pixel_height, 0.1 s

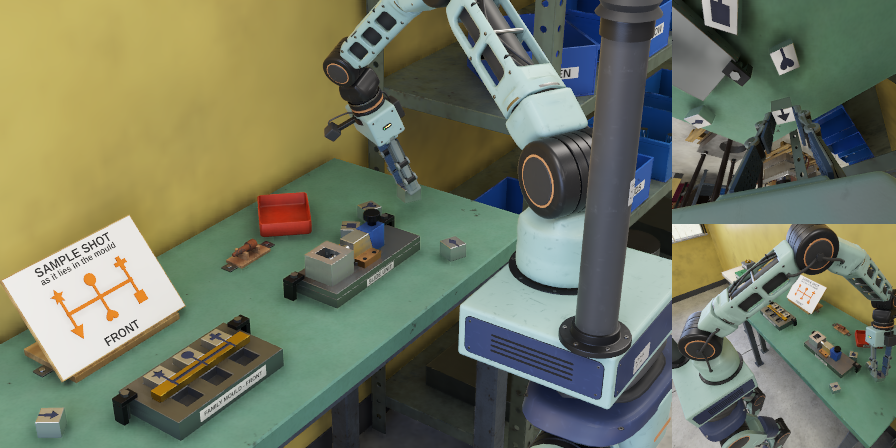R 108 906 1856, 38 91 18, -43 1 90, 33. Base. Camera 987, -1 47 88, 100 3 0

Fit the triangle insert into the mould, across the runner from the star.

R397160129501508499489
